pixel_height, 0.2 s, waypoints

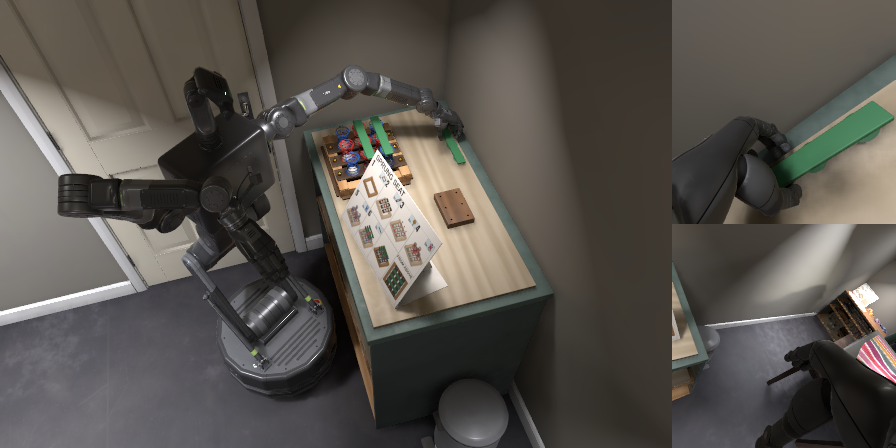R -257 1143 783, 0 100 0, 75 0 -66, 96, tips 15 -12 123, 21 106 124, 4 106 125, -13 107 122, -28 104 102. L 320 1568 1627, 0 100 0, -97 0 -24, 43, tips 15 -18 124, 24 -76 125, 6 -76 125, -10 -40 66, -21 -39 60. Base. Camera 1607, -6 79 61, 100 8 0

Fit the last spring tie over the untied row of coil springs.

R267261463500500500500 L448136033500500500501t500500500i500500500m500500500r500500500l500500500 B500500500
